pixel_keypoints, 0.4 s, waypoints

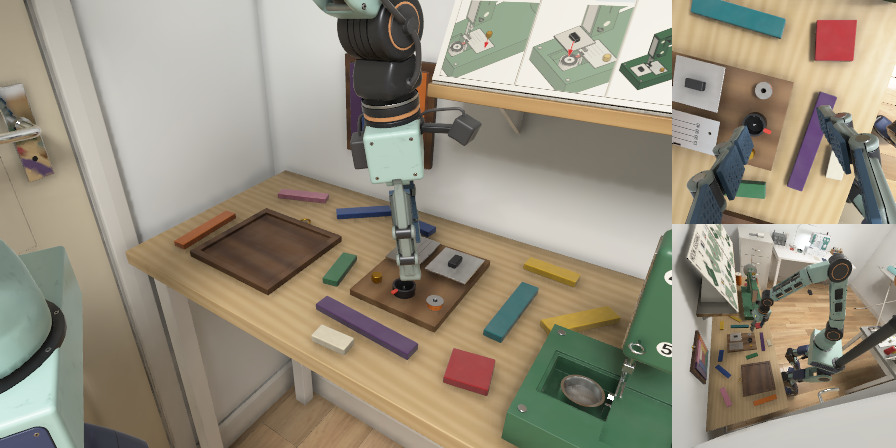R 98 30 641, 19 83 52, -14 55 -82, 70. Base. Camera 1248, -3 -86 -51

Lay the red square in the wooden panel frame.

R653543408648631417634703414 B500500500
